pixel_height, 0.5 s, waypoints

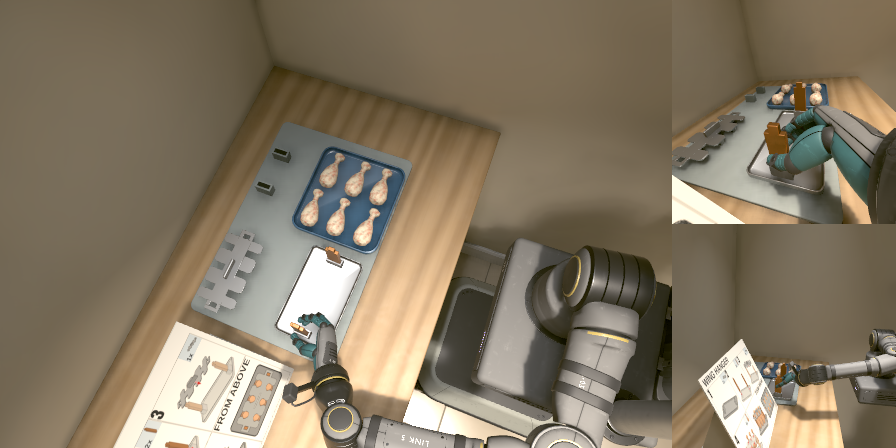R -142 895 124, -69 61 38, 46 -3 89, 19, tips 12 23 105, 17 55 105, 4 55 105. Base. Camera 964, -8 93 35, 100 8 0

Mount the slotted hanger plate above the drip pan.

R305329117501494493501t500500500i501500500m500501500 B500500500
